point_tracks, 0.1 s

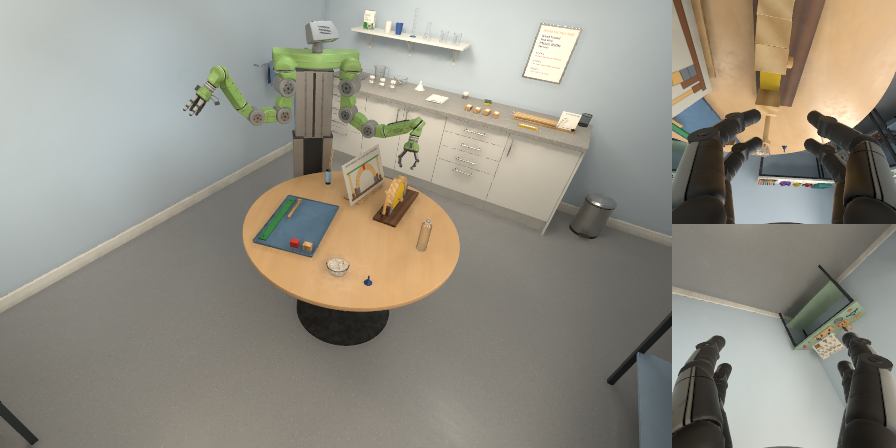R -782 -610 1980, -65 75 13, 15 30 -94, 126, tips 18 -74 147, 18 74 147, -18 74 147, -18 -74 147. L 428 -350 2218, -23 96 15, 93 26 -25, 51, tips 18 33 147, 18 -34 147, -18 -34 147, -18 33 147. Base. Camera 1332, 6 -79 -61
0: (203.8, 92.6, 1.964)
1: (193.3, 110.1, 2.048)
2: (187.4, 110.4, 1.911)
3: (0.018, -0.074, 0.147)
4: (0.018, 0.074, 0.147)
5: (-0.018, 0.074, 0.147)
6: (-0.018, -0.074, 0.147)
10: (410.8, 145.6, 2.200)
11: (411.4, 166.6, 2.209)
12: (399.9, 164.0, 2.227)
13: (0.018, 0.033, 0.147)
14: (0.018, -0.034, 0.147)
15: (-0.018, -0.034, 0.147)
16: (-0.018, 0.033, 0.147)
base: (0.000, 0.000, 0.000)

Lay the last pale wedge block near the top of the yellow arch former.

0: (204.0, 92.5, 1.963)
1: (193.4, 110.1, 2.048)
2: (187.6, 110.3, 1.910)
10: (410.9, 145.7, 2.200)
11: (411.5, 166.7, 2.209)
12: (400.1, 164.1, 2.227)
base: (0.000, -0.003, -0.001)
